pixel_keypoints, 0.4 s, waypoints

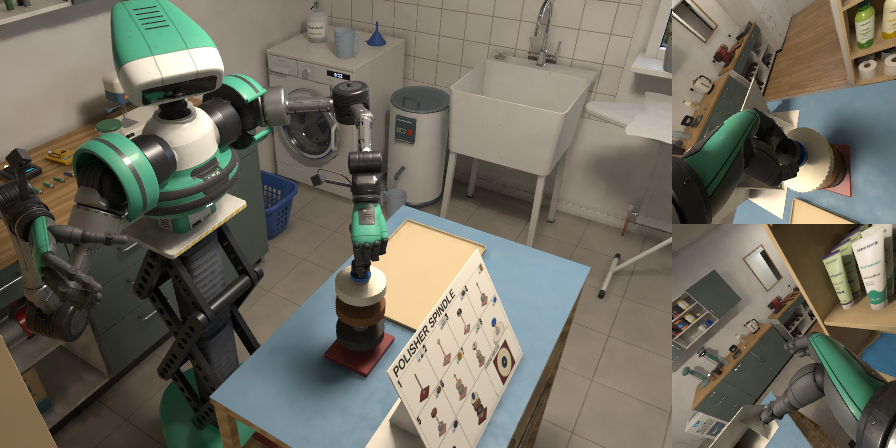R -351 61 883, 95 26 15, -4 61 -79, 96, tips 15 -12 123, 21 106 124, 4 106 125, -13 107 122, -28 104 102. L 54 89 1256, 2 81 59, -3 -59 81, 22, tips 16 -20 124, 16 -71 125, 6 -43 66, -10 -41 58, -21 -39 53. Base. Camera 1076, -2 -81 -58

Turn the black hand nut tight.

R192528501285522501258597501 L526492500528554493521563506t498489498i501512497m500499497r500499499l500499499 B500500500
